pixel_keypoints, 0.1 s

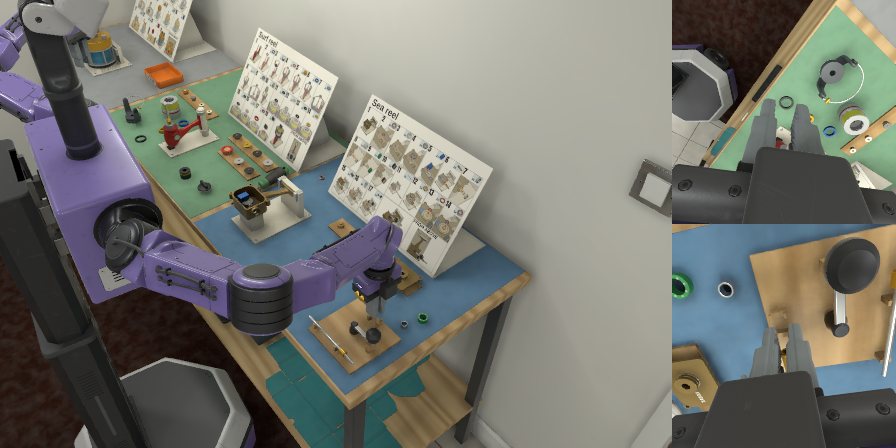R 86 184 1266, 0 74 67, -80 41 -45, 10. L -745 -480 1706, 0 74 67, 44 -60 67, 17. Base. Camera 1043, 0 -74 -67

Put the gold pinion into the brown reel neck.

R517538521519591518513598522 L235196501 B500500500
